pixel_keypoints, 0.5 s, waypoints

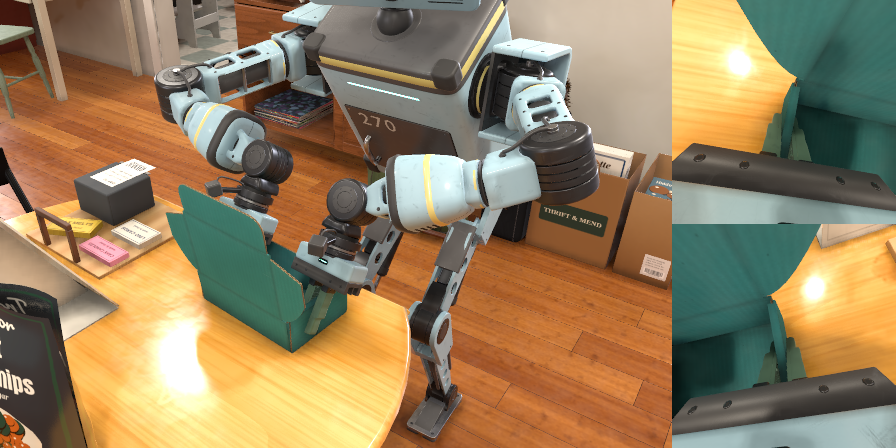R -199 83 1117, -37 93 5, -76 -34 55, 9. L -45 160 996, -36 93 7, -76 -33 55, 9. Base. Camera 690, 0 -85 -52

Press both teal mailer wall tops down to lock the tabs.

R414487505395584507379568512 L496553509465652508485666498 B500500500
